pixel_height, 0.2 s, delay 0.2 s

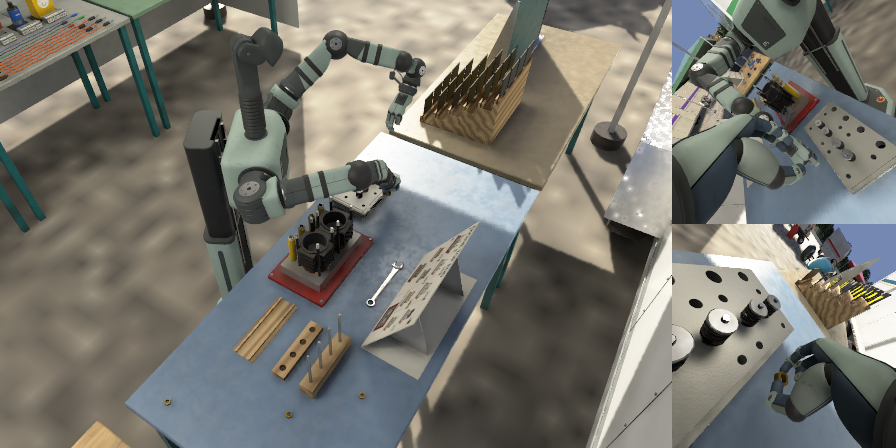R 175 1380 1411, 0 100 0, 52 0 85, 6, tips 15 25 90, 16 51 92, 5 38 53, -8 36 46. L 187 1146 1524, -2 100 0, 54 1 84, 28, tips 13 -19 104, 19 -60 106, 5 -60 105, -8 -34 55. Base. Camera 1428, -1 74 68, 100 1 0

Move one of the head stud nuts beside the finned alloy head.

R387197026500500500494t501509496i501491495m500500500r500500500 L393123282t500500500i500500500m500500500r500500500 B500500500
